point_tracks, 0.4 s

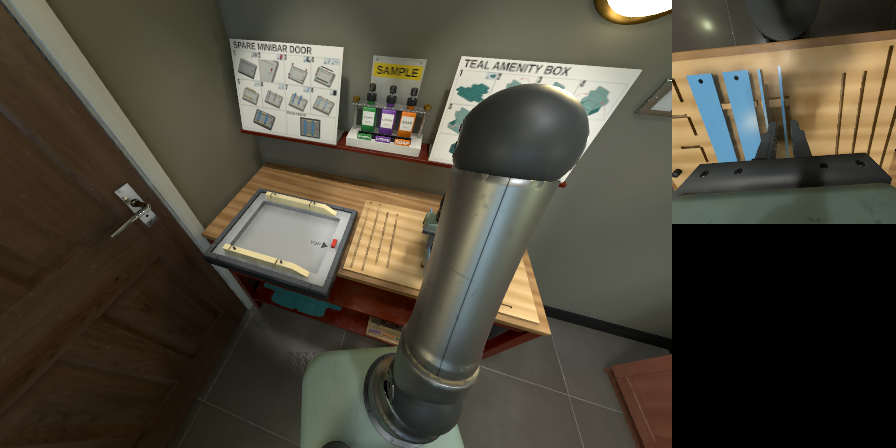R 312 71 717, 0 65 76, -95 -23 20, 18. Base. Camera 697, 0 -66 -75
0: (446.5, 220.4, 0.627)
1: (438.7, 246.8, 0.714)
2: (426.3, 243.8, 0.721)
base: (0.000, 0.000, 0.000)

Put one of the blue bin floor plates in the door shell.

0: (444.8, 223.2, 0.635)
1: (437.4, 248.8, 0.722)
2: (425.1, 245.9, 0.730)
